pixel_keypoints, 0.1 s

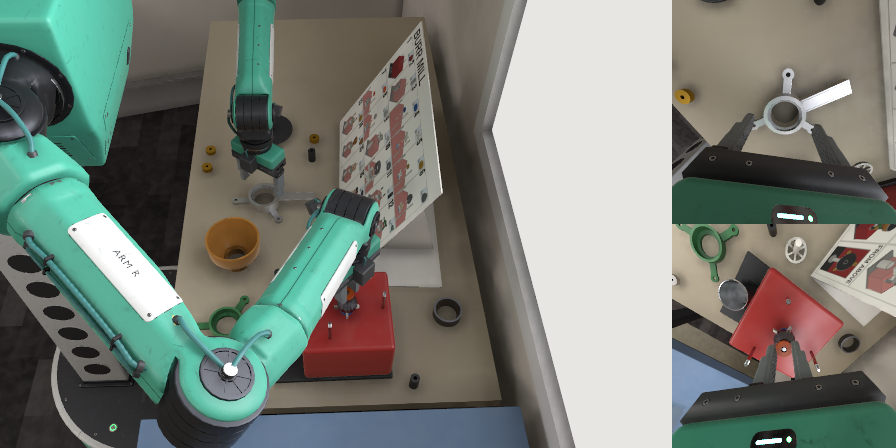R 19 117 1116, 0 61 79, 68 -58 45, 22. L -166 -92 1433, -1 61 79, 83 44 -33, 86. Base. Camera 1887, 0 -61 -79

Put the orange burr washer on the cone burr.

R511542503504610505516592501 B500500500
